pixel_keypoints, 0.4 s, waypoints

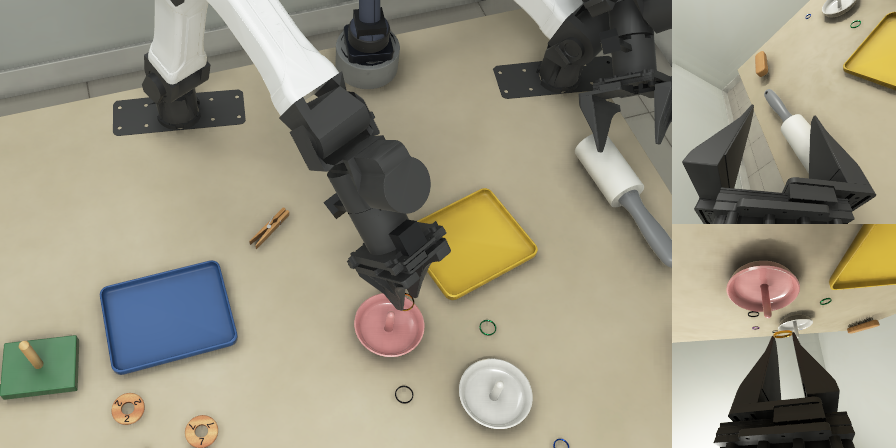R 82 88 982, 46 82 35, 74 -57 36, 22. L 390 -112 1077, 5 100 -6, -76 8 65, 75. Camera 961, 2 -53 -85

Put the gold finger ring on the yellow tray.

R576413552619529559631502557 L782242500
